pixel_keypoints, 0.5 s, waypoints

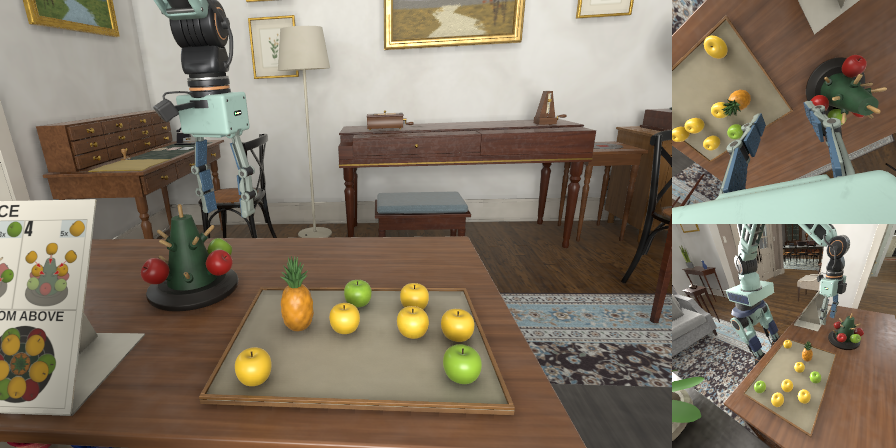R -189 -38 726, 5 93 37, -91 -11 40, 70. Base. Camera 417, -5 -94 -33

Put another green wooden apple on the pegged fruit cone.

R470403349503527339462509384
